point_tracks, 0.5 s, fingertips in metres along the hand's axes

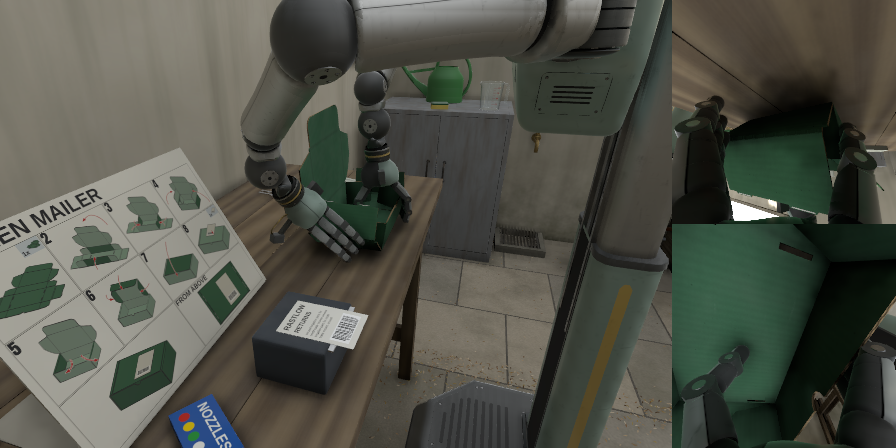R 122 -20 1053, 14 92 36, 99 -14 -3, 83, tips 0 -50 145, 23 50 146, 0 50 146, -23 51 146. L -10 25 921, 51 55 66, -59 -34 74, 126, tips 0 75 145, 23 -74 147, 0 -74 147, -23 -74 146. Base. Camera 460, -1 -90 -43
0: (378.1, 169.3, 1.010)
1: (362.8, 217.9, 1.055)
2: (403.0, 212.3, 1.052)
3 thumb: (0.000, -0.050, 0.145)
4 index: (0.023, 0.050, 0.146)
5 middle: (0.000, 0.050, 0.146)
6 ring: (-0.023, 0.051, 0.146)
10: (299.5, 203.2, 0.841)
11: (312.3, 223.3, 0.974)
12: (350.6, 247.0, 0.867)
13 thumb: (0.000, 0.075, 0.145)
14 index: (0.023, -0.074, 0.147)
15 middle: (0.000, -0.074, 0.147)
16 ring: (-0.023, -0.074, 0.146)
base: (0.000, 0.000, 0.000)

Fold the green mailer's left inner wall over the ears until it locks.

0: (375.7, 173.7, 1.016)
1: (360.4, 223.0, 1.061)
2: (405.5, 214.4, 1.056)
3 thumb: (0.000, -0.064, 0.144)
4 index: (0.023, 0.049, 0.147)
6 ring: (-0.023, 0.050, 0.146)
10: (303.7, 202.3, 0.840)
11: (315.5, 223.1, 0.971)
12: (358.7, 236.3, 0.877)
13 thumb: (0.000, 0.069, 0.148)
14 index: (0.023, -0.074, 0.146)
16 ring: (-0.023, -0.074, 0.147)
